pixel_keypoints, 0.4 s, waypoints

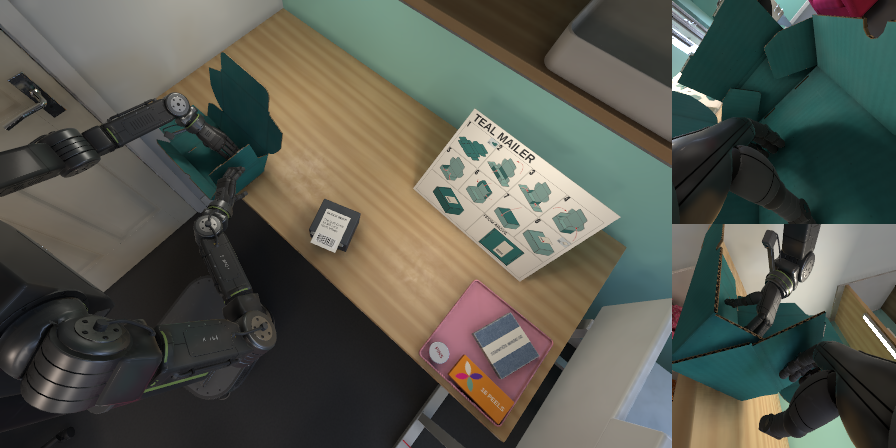R -284 -116 950, 45 -26 86, -26 -95 -16, 49, tips 13 14 106, 17 73 107, 3 78 105, -11 82 103, -23 82 89. L -382 -235 1067, 10 28 95, -82 -52 24, 81, tips 13 12 101, 17 -84 104, 4 -85 105, -11 -86 102, -24 -85 88. Base. Camera 1736, 1 -34 -94

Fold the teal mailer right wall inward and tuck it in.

R370463488402472501400426479t499482499i501512497m500504500r500500499l500501500 L370369508377388505397406509t502498501i500499501m501508502r500500500l500499500 B500500500
